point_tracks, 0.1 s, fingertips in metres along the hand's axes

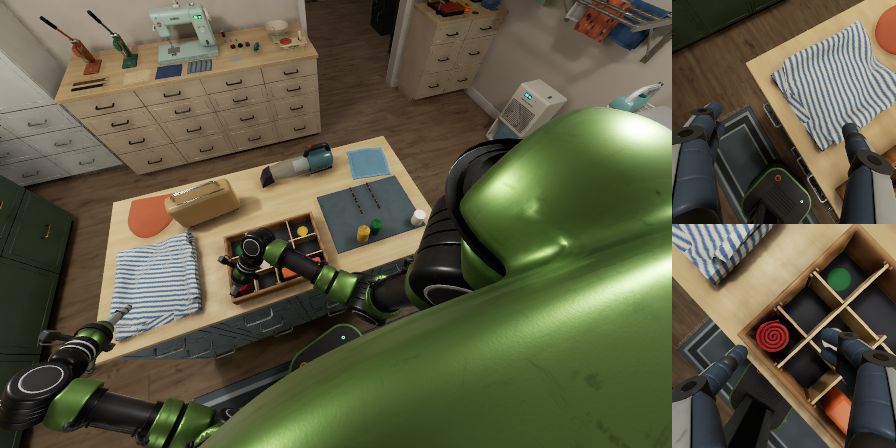R -324 186 821, -38 33 86, 32 -83 46, 81, tips 0 -50 145, 12 48 147, -12 49 147. L -602 298 621, -48 29 82, 29 -84 47, 126, tips 0 75 145, 12 -74 147, -12 -74 147. Base. Head -34 60. Camera 933, 0 -49 -87
0: (243.4, 270.8, 0.718)
1: (234.3, 290.1, 0.798)
2: (249.0, 263.1, 0.845)
3 thumb: (0.000, -0.050, 0.145)
4 index: (0.012, 0.048, 0.147)
5 middle: (-0.012, 0.049, 0.147)
10: (89.2, 341.7, 0.522)
11: (125.8, 308.3, 0.655)
12: (84.6, 367.3, 0.587)
13 thumb: (0.000, 0.075, 0.145)
14 index: (0.012, -0.074, 0.147)
15 middle: (-0.012, -0.074, 0.147)
base: (0.000, 0.000, 0.000)
head: (-0.595, 1.051)

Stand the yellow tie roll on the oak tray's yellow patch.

0: (258.5, 260.6, 0.712)
1: (248.3, 279.6, 0.797)
2: (266.3, 254.0, 0.842)
3 thumb: (0.000, -0.051, 0.145)
4 index: (0.012, 0.050, 0.147)
5 middle: (-0.012, 0.050, 0.147)
10: (89.3, 341.7, 0.522)
11: (125.8, 308.3, 0.655)
12: (84.7, 367.3, 0.587)
head: (-0.593, 1.051)
